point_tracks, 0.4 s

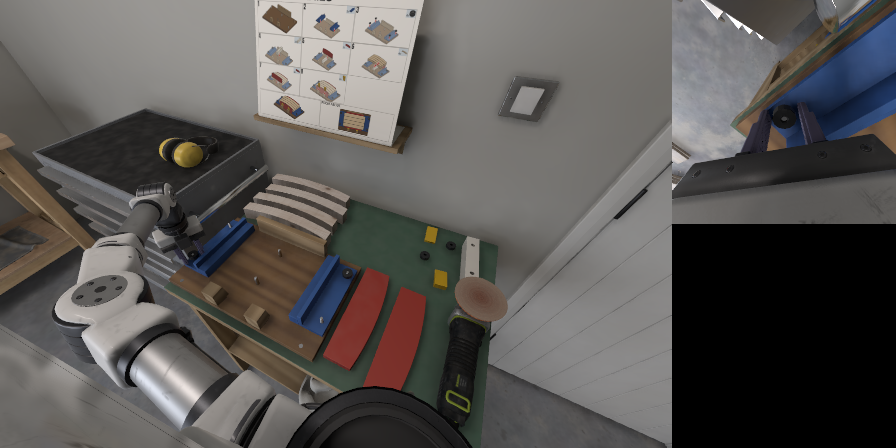R -424 94 782, 0 71 71, 80 -43 43, 38. Base. Head 22 45. Camera 663, 0 -71 -71
0: (175.0, 226.6, 0.697)
1: (182.2, 259.5, 0.769)
2: (202.3, 250.0, 0.794)
base: (0.000, 0.000, 0.000)
head: (0.384, 0.784)

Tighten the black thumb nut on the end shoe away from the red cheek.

0: (175.2, 226.3, 0.698)
1: (183.6, 260.9, 0.766)
2: (201.1, 248.2, 0.799)
head: (0.382, 0.784)
